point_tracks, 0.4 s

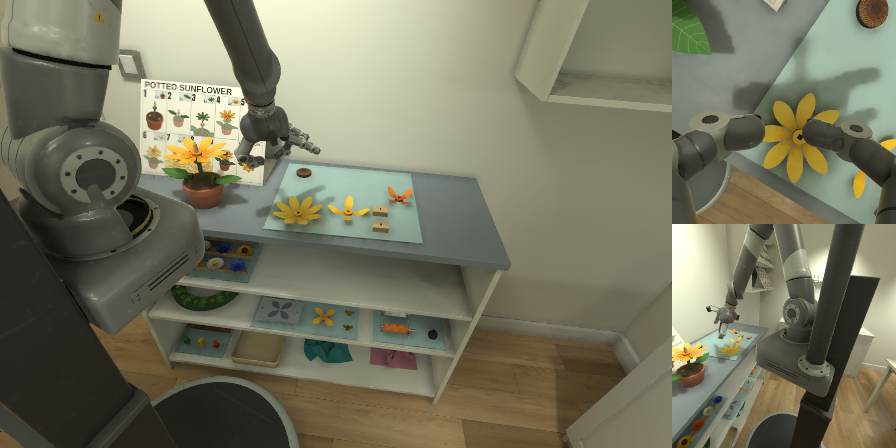R -178 -171 913, -7 49 87, 88 -37 28, 27, tips 0 -26 158, 30 119 162, 0 24 160, -30 124 157. Base. Camera 608, 5 -79 -62
0: (263.7, 125.9, 0.809)
1: (260.2, 161.7, 0.906)
2: (276.6, 156.1, 0.920)
3: (0.000, -0.026, 0.158)
4: (0.030, 0.119, 0.162)
5: (0.000, 0.024, 0.160)
6: (-0.030, 0.124, 0.157)
base: (0.000, 0.000, 0.000)

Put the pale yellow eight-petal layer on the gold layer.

0: (291.7, 154.0, 0.845)
1: (281.6, 186.7, 0.937)
2: (296.3, 180.7, 0.956)
4: (0.030, 0.121, 0.160)
5: (0.000, 0.023, 0.160)
base: (0.000, 0.000, 0.001)
